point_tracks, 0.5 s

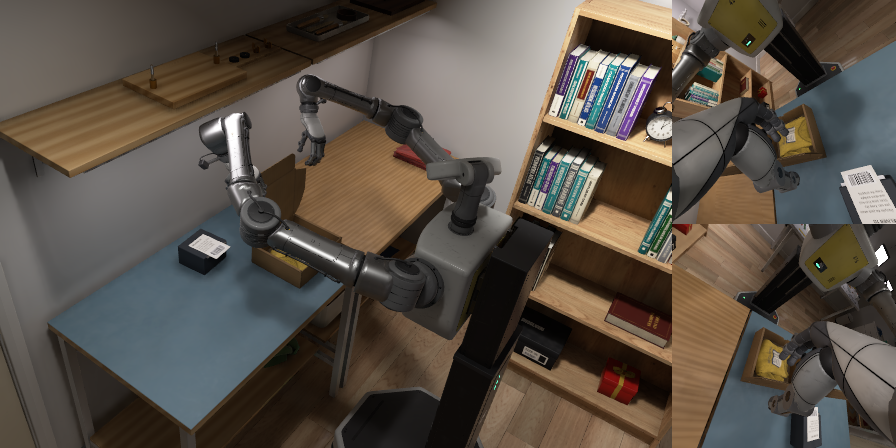R -99 -237 2089, -39 73 56, 55 67 -50, 59, tips 12 13 134, 25 89 135, 7 88 136, -11 89 132. L -286 -84 1855, -21 59 78, -93 -36 2, 59, tips 13 -14 134, 24 -89 135, 6 -88 135, -11 -89 131. Base. Camera 2161, 10 -79 -60
0: (319.2, 125.5, 2.022)
1: (300.3, 147.2, 2.108)
2: (312.4, 161.3, 2.069)
3: (0.012, 0.013, 0.134)
4: (0.025, 0.089, 0.135)
5: (0.007, 0.088, 0.136)
6: (-0.011, 0.089, 0.132)
10: (245.1, 169.8, 1.762)
11: (229.6, 191.1, 1.856)
12: (253.5, 200.2, 1.854)
13: (0.013, -0.014, 0.134)
14: (0.024, -0.089, 0.135)
15: (0.006, -0.088, 0.135)
16: (-0.011, -0.089, 0.131)
base: (0.000, 0.000, 0.000)

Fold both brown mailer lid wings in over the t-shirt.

0: (316.9, 136.4, 2.041)
1: (298.9, 158.2, 2.126)
2: (309.6, 170.7, 2.091)
3: (0.012, 0.019, 0.134)
4: (0.025, 0.084, 0.135)
5: (0.007, 0.083, 0.136)
6: (-0.011, 0.084, 0.132)
10: (246.1, 180.2, 1.789)
11: (232.1, 201.0, 1.884)
12: (253.4, 209.1, 1.882)
13: (0.013, -0.019, 0.134)
14: (0.024, -0.083, 0.135)
15: (0.006, -0.084, 0.135)
16: (-0.011, -0.084, 0.131)
